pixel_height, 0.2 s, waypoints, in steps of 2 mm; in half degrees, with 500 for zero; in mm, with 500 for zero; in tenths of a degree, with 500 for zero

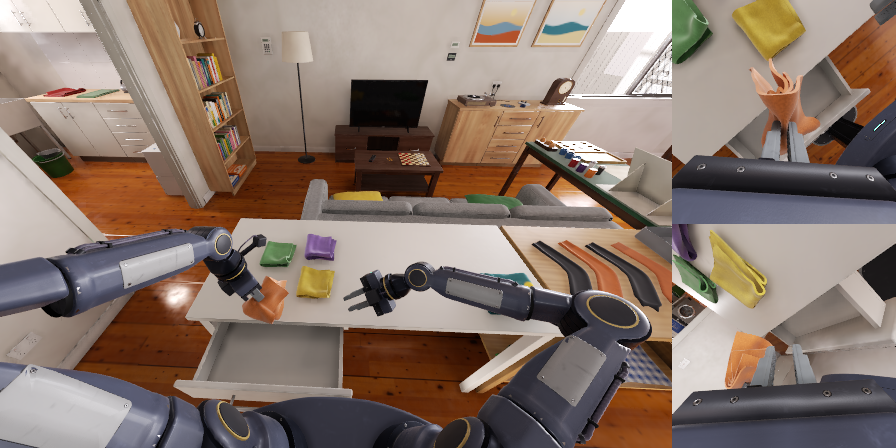R 43 618 345, -77 64 2, 42 54 -73, 22. L -213 546 328, 20 98 7, 67 -8 -74, 8. Base. Camera 1597, 0 66 75, 100 0 0

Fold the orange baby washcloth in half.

R357296495489507507503 L264284537504513502498 B500500500
